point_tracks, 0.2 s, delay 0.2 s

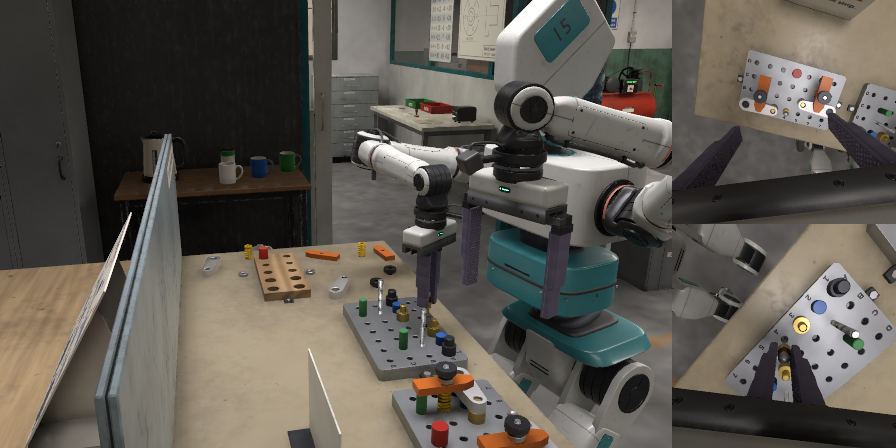R 192 159 1286, 0 95 30, -68 22 -70, 19. L 242 95 859, 0 95 30, -59 -24 77, 128. Base. Camera 1476, 0 -95 -30
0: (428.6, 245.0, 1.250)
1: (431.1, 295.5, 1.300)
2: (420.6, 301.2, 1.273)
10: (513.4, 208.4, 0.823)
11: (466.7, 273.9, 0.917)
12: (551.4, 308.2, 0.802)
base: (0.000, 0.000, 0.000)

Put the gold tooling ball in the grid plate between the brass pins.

0: (429.1, 252.7, 1.252)
1: (429.3, 304.5, 1.295)
2: (423.9, 307.5, 1.281)
10: (513.1, 208.1, 0.824)
11: (466.5, 273.6, 0.917)
12: (551.0, 307.8, 0.803)
